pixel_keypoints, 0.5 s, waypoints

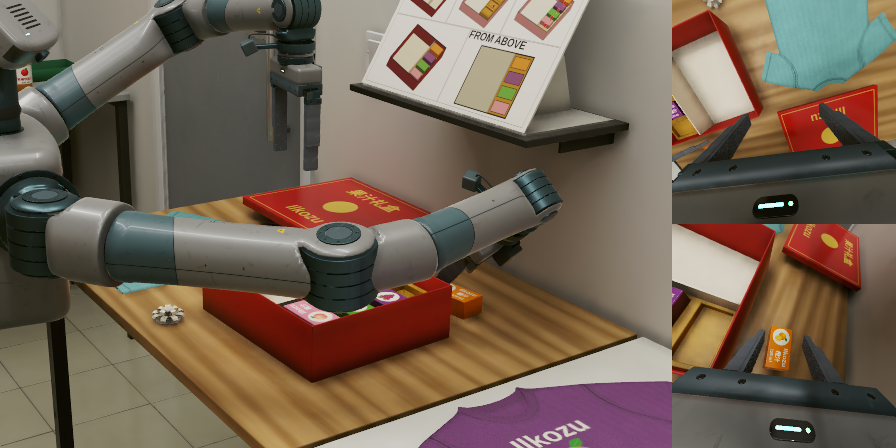R 197 85 1730, -35 47 81, 72 -41 56, 70. L -74 -127 1862, -2 94 33, -43 -31 85, 128. Base. Camera 714, 2 -94 -33

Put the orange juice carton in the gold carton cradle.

R650527502599593501632562500 L459296500443379500475409500 B500500500
